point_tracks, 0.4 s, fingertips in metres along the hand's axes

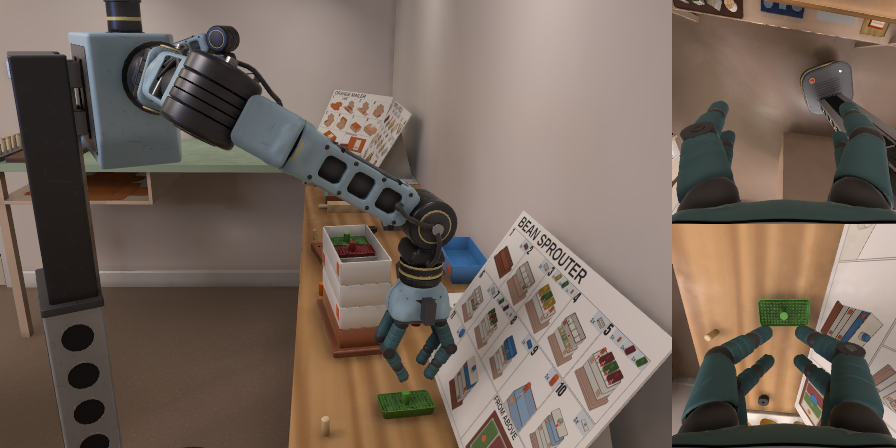R 110 201 804, -3 94 33, 99 -3 17, 23, tips 19 -19 131, 19 20 131, -19 19 131, -19 -19 131. L -293 -268 1511, -1 94 33, 16 33 -93, 112, tips 19 66 131, 19 -66 131, -19 -66 131, -19 66 131. Base. Camera 543, 1 -95 -32
0: (418.0, 287.2, 0.764)
1: (397.4, 363.8, 0.801)
2: (425.9, 361.6, 0.808)
3 thumb: (0.019, -0.019, 0.131)
4 index: (0.019, 0.020, 0.131)
5 middle: (-0.019, 0.019, 0.131)
6 ring: (-0.019, -0.019, 0.131)
10: (224.2, 78.2, 1.472)
11: (226.2, 128.0, 1.450)
12: (227.1, 120.1, 1.573)
13 thumb: (0.019, 0.066, 0.131)
14 index: (0.019, -0.066, 0.131)
15 middle: (-0.019, -0.066, 0.131)
16 ring: (-0.019, 0.066, 0.131)
base: (0.000, 0.000, 0.000)

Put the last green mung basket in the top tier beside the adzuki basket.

0: (415.1, 310.7, 0.776)
1: (395.7, 385.5, 0.812)
2: (424.0, 382.9, 0.819)
3 thumb: (0.019, -0.020, 0.131)
4 index: (0.019, 0.019, 0.131)
10: (224.2, 78.2, 1.472)
11: (226.1, 127.9, 1.450)
12: (227.0, 120.2, 1.573)
